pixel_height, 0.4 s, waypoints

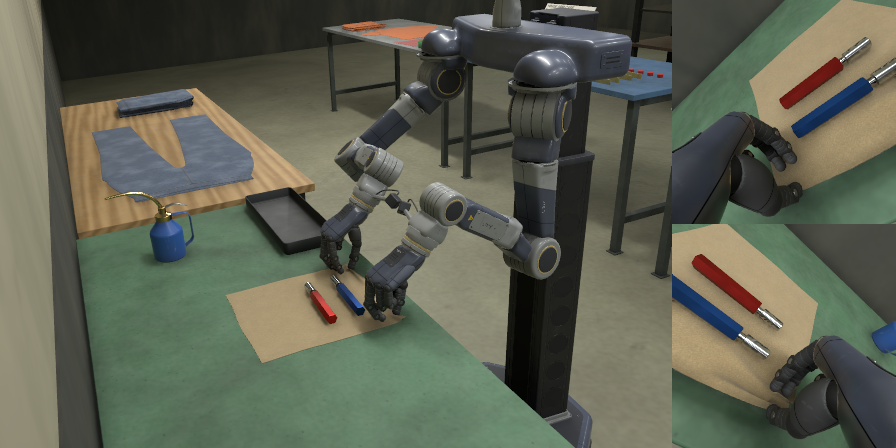R -28 661 1252, -2 100 -1, -92 -2 -38, 14, tips 15 27 125, 24 55 126, 7 58 125, -10 40 66, -21 39 60. L 55 661 1054, -2 100 -1, 92 2 39, 19, tips 15 -25 125, 24 -60 126, 6 -60 125, -10 -40 66, -21 -39 60. Base. Camera 676, -3 41 91, 100 6 0

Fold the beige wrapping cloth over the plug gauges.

R339266014500500500486t500510500i500492499m500492500r500500500l500500499 L382312014500500501482t500489500i500509500m500508500r500500500l500500499 B499500500
